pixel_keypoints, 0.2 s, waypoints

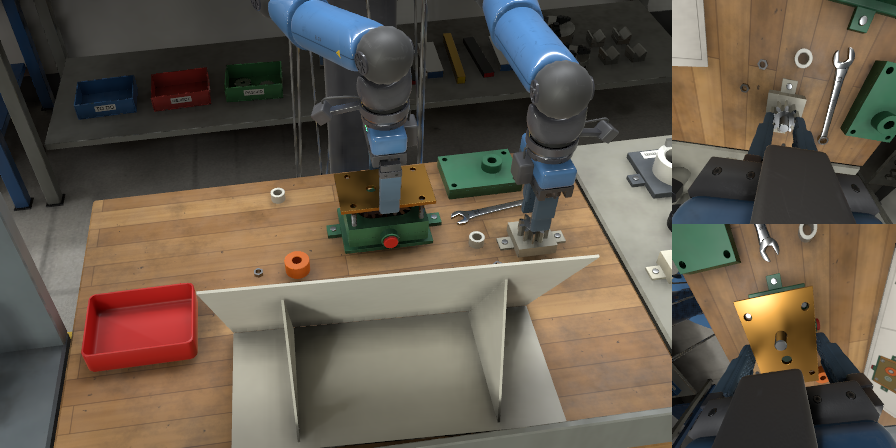R 73 -61 1127, 4 72 70, 12 69 -72, 88. L 301 -15 1114, 4 71 70, -13 -69 71, 30. Base. Camera 839, -4 -72 -70

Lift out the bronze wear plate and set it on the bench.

R536308473532378473542441478 L709396506691472505702505505 B500499500
